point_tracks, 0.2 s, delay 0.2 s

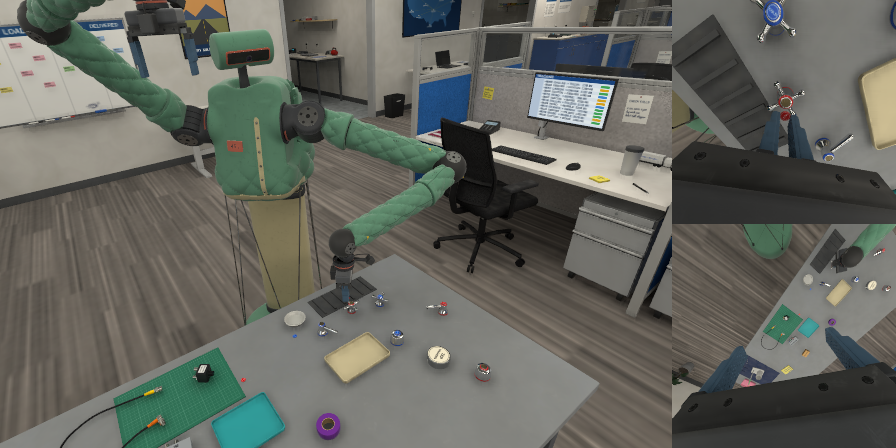R -378 -347 862, 6 87 49, 99 0 -11, 110. L 33 240 1273, 6 87 48, -10 49 -87, 13. Camera 902, -6 -87 -49
0: (152.5, 8.9, 0.803)
1: (141.1, 71.0, 0.869)
2: (195.3, 68.4, 0.854)
10: (343.2, 265.4, 1.215)
11: (344.6, 298.1, 1.259)
12: (345.3, 291.6, 1.287)

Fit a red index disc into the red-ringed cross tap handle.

0: (152.6, 8.9, 0.803)
1: (141.1, 71.0, 0.869)
2: (195.4, 68.4, 0.854)
10: (343.5, 265.9, 1.216)
11: (344.9, 298.3, 1.260)
12: (345.6, 292.3, 1.287)
